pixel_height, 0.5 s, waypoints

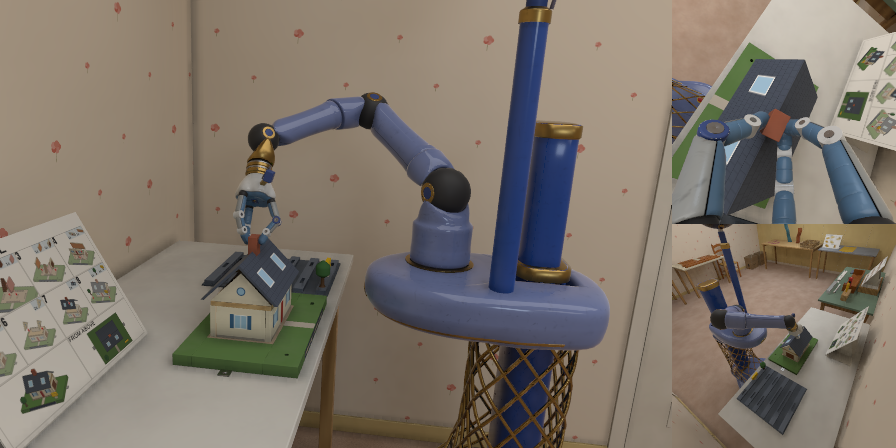R -175 323 1151, -4 81 -58, -99 2 10, 10, tips 0 -27 146, 6 3 144, -4 3 145. Base. Camera 522, 1 24 97, 100 -5 0

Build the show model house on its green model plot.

R249241189500500500502t500519492i481488485m521487483 B500500500
